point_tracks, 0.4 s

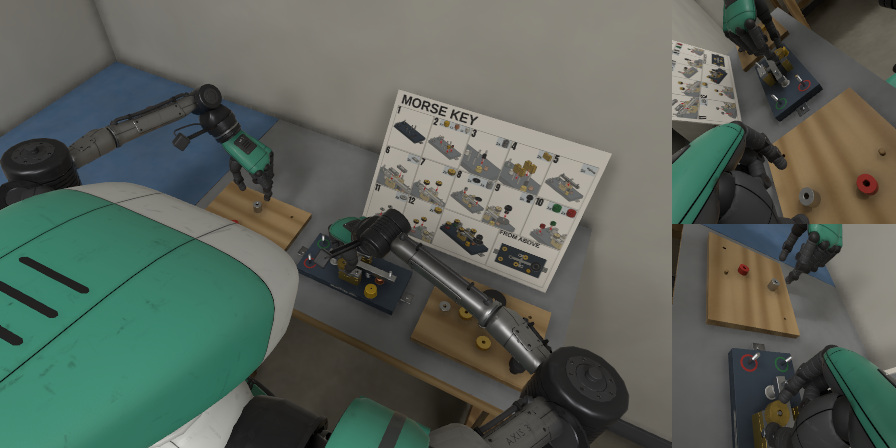R 15 74 950, 0 64 77, -46 -68 57, 10, tips 15 30 124, 15 66 125, 7 44 70, -10 41 63, -21 40 57. L -181 -73 1067, -1 65 76, -88 -37 30, 32, tips 15 -15 124, 15 -79 126, 6 -44 74, -10 -40 66, -21 -39 59. Base. Camera 849, 1 -64 -77
0: (343.8, 221.1, 0.858)
1: (346.4, 266.0, 0.942)
2: (339.3, 254.8, 0.959)
3: (0.015, 0.030, 0.124)
4: (0.015, 0.066, 0.125)
5: (0.007, 0.044, 0.070)
6: (-0.010, 0.041, 0.063)
7: (-0.021, 0.040, 0.057)
10: (246.3, 148.6, 0.976)
11: (243.8, 185.9, 1.075)
12: (263.3, 194.0, 1.059)
13: (0.015, -0.015, 0.124)
14: (0.015, -0.079, 0.126)
15: (0.006, -0.044, 0.074)
16: (-0.010, -0.040, 0.066)
17: (-0.021, -0.039, 0.059)
base: (0.000, 0.000, 0.000)

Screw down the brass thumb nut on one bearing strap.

0: (343.7, 221.1, 0.858)
1: (346.7, 266.7, 0.940)
2: (338.8, 254.3, 0.959)
3: (0.003, 0.028, 0.124)
4: (0.027, 0.067, 0.125)
5: (0.007, 0.044, 0.069)
10: (246.3, 148.7, 0.975)
11: (243.7, 185.9, 1.075)
12: (263.3, 194.1, 1.059)
13: (0.015, -0.014, 0.124)
